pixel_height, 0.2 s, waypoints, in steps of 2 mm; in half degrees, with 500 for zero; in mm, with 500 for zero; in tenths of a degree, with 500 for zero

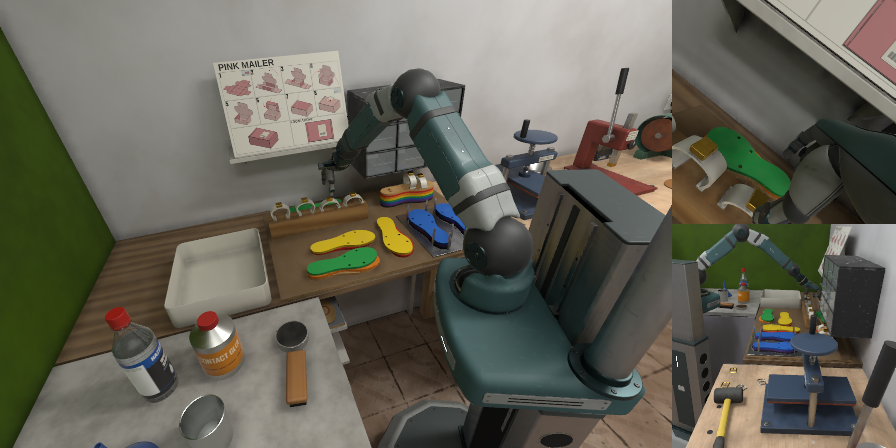R -66 525 1077, -16 98 7, -32 -12 94, 48, tips 15 4 125, 15 90 125, 7 43 74. Base. Camera 1581, -3 54 84, 100 6 0

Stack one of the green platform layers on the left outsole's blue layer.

R327186528500500500499t500500500i500500500m500500499 B516500489
